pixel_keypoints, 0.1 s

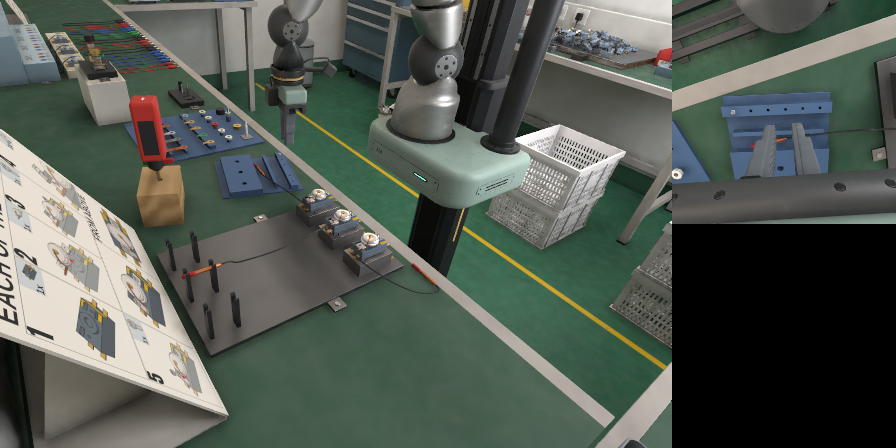R -107 -192 920, -8 80 59, 38 57 -73, 16. Base. Camera 503, 8 -80 -60

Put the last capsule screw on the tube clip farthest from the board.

R443281544441354540445365541
